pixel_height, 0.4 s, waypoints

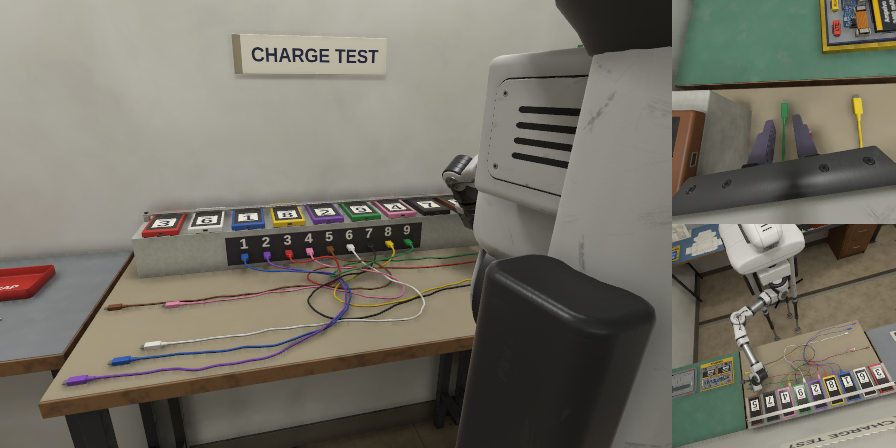R 403 360 912, 52 82 25, 42 0 -91, 25. Base. Camera 410, 0 33 94, 100 0 0

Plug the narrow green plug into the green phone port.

R495247016499500500500 B500500500
